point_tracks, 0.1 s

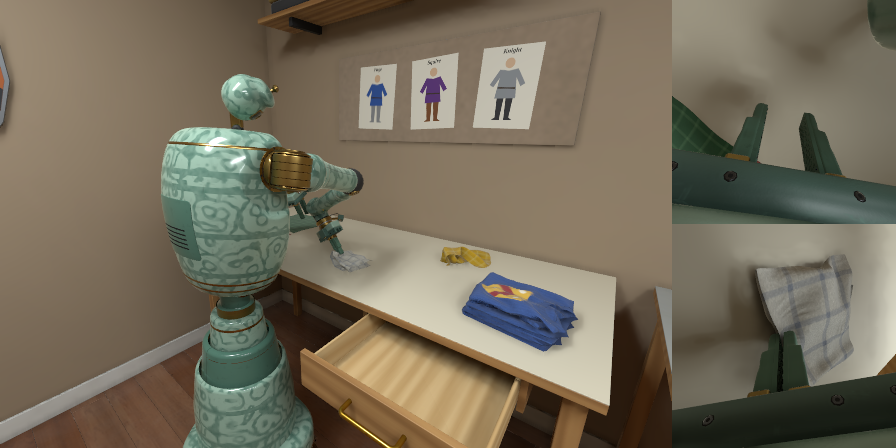R 16 116 1327, 46 87 -15, 59 -43 -68, 2. L -146 -46 1476, 35 84 41, -36 52 -77, 34. Base. Camera 1320, -1 -96 -29
0: (325.7, 225.6, 1.345)
1: (337.3, 251.9, 1.335)
2: (340.5, 249.9, 1.319)
10: (292.7, 189.9, 1.427)
11: (300.7, 215.9, 1.455)
12: (305.7, 210.1, 1.497)
base: (0.000, 0.000, 0.000)

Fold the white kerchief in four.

0: (323.4, 226.0, 1.355)
1: (335.1, 252.2, 1.344)
2: (338.6, 249.8, 1.327)
10: (292.7, 189.9, 1.427)
11: (300.7, 215.9, 1.455)
12: (305.8, 210.1, 1.497)
